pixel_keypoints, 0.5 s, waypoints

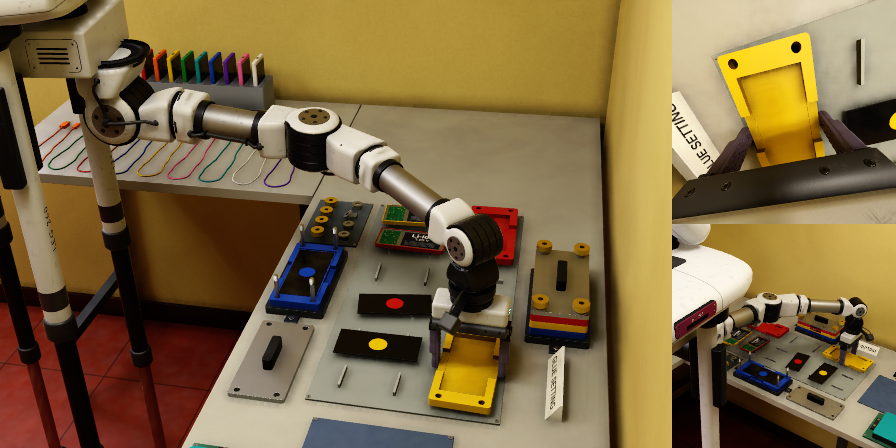R 207 216 1401, 4 86 51, -96 -11 26, 92. Base. Camera 929, -4 -86 -51

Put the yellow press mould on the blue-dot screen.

R622574500652676501588664499 B500500500
